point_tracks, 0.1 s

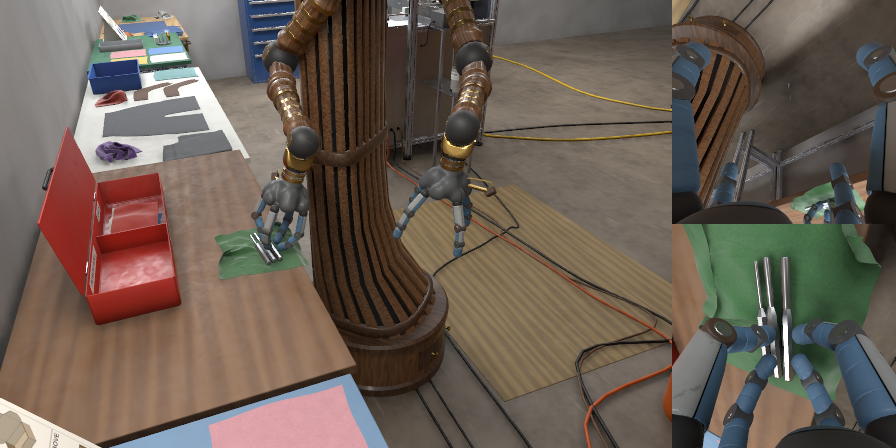R -170 45 1349, -31 89 35, 89 40 -21, 34, tips 0 -26 179, 27 0 179, 0 27 179, -27 0 179. L 258 7 1322, -13 82 55, 42 55 -72, 195, tips 0 109 179, 110 0 179, 0 -110 179, -110 0 179. Base. Camera 1599, -3 -86 -51
0: (284.4, 199.7, 1.308)
1: (263.6, 235.6, 1.355)
2: (280.8, 243.6, 1.343)
3: (0.000, -0.026, 0.179)
4: (0.027, 0.000, 0.179)
5: (0.000, 0.027, 0.179)
6: (-0.027, 0.000, 0.179)
10: (443.8, 186.6, 1.256)
11: (456.4, 249.6, 1.244)
12: (411.0, 204.4, 1.400)
13: (0.000, 0.109, 0.179)
14: (0.110, 0.000, 0.179)
15: (0.000, -0.110, 0.179)
16: (-0.110, 0.000, 0.179)
base: (0.000, 0.000, 0.000)

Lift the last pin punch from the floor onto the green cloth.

0: (283.3, 192.3, 1.295)
1: (264.2, 229.3, 1.346)
2: (283.2, 237.0, 1.333)
3: (0.000, -0.029, 0.180)
4: (0.030, 0.000, 0.179)
5: (0.000, 0.029, 0.179)
6: (-0.030, 0.000, 0.179)
10: (443.9, 186.5, 1.256)
11: (456.4, 249.5, 1.244)
12: (411.0, 204.3, 1.400)
